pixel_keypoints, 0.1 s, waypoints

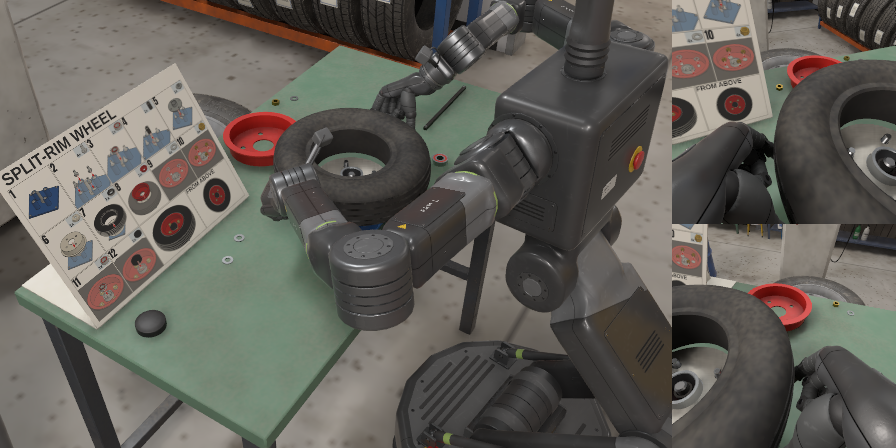R 107 -187 1480, -23 94 25, -78 -34 53, 52, tips 2 2 124, 11 95 126, 6 44 73, -10 41 64, -21 39 58. L -57 -35 1333, 41 34 85, 79 32 -52, 50, tips 2 -3 124, 11 -94 126, 6 -43 73, -10 -40 65, -21 -40 58. Base. Camera 940, 0 -75 -66

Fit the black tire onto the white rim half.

R564286502565380500534365501t513494501i504501500m500500500r500500499l501500499 L440439509488483507456464510t513506501i504497500m500500500r500500500l500500499 B500500500
